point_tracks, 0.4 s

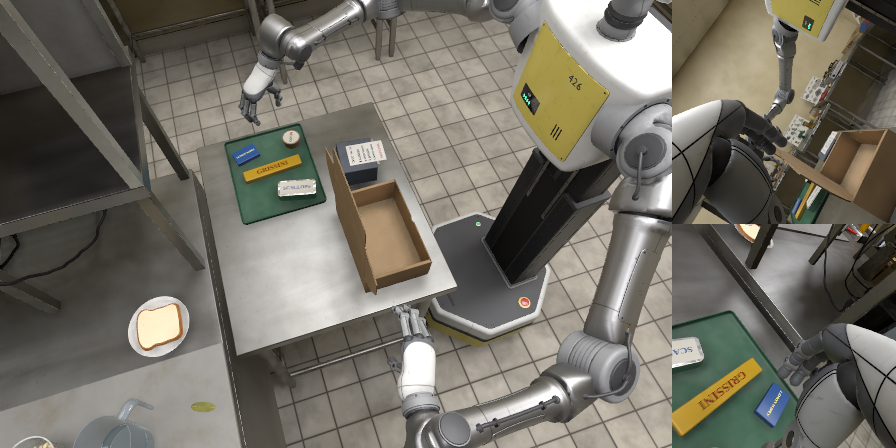R -203 -331 1311, 10 42 90, -76 62 -20, 69, tips 12 8 134, 25 93 136, 6 94 135, -11 95 131. L 133 232 906, -28 -17 94, -20 97 12, 92, tips 10 3 134, 25 -106 135, 6 -106 135, -11 -106 131. Base. Camera 1190, -5 -47 -88
0: (255.6, 81.8, 1.203)
1: (278.2, 102.2, 1.320)
2: (254.3, 119.3, 1.302)
3: (0.012, 0.008, 0.134)
4: (0.025, 0.093, 0.136)
5: (0.006, 0.094, 0.135)
6: (-0.011, 0.095, 0.131)
10: (428.5, 364.4, 0.793)
11: (394.3, 362.4, 0.913)
12: (406.4, 310.4, 0.899)
13: (0.010, 0.003, 0.134)
14: (0.025, -0.106, 0.135)
15: (0.006, -0.106, 0.135)
16: (-0.011, -0.106, 0.131)
base: (0.000, 0.000, 0.000)

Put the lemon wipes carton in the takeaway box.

0: (246.8, 91.9, 1.245)
1: (267.9, 119.2, 1.353)
2: (241.5, 124.3, 1.345)
3: (0.012, 0.015, 0.134)
4: (0.025, 0.090, 0.136)
5: (0.006, 0.091, 0.135)
6: (-0.011, 0.092, 0.131)
10: (427.7, 364.0, 0.793)
11: (393.7, 362.0, 0.913)
12: (405.7, 310.2, 0.900)
15: (0.006, -0.105, 0.135)
base: (0.000, 0.000, -0.001)
